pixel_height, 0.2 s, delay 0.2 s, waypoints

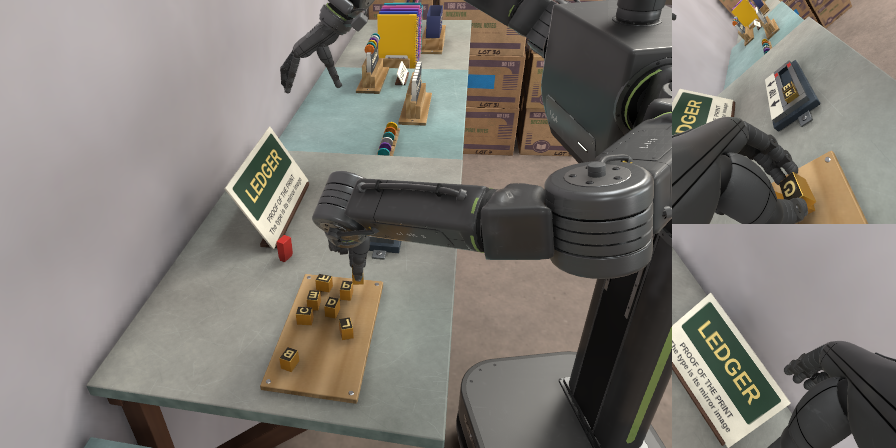R -67 393 1050, 0 100 0, -100 0 -8, 81, tips 13 -10 103, 18 89 104, 3 90 105, -11 90 102, -24 88 86. L 4 559 686, 1 100 -2, 0 -2 -100, 19, tips 12 -23 104, 20 -54 105, 5 -55 105, -9 -36 47, -18 -35 43. Base. Camera 639, -3 57 82, 100 5 0

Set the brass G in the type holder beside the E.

R312085245500500500500 L373229081501428501485t501487497i499507498m501504499r501501500l501501501 B500500500
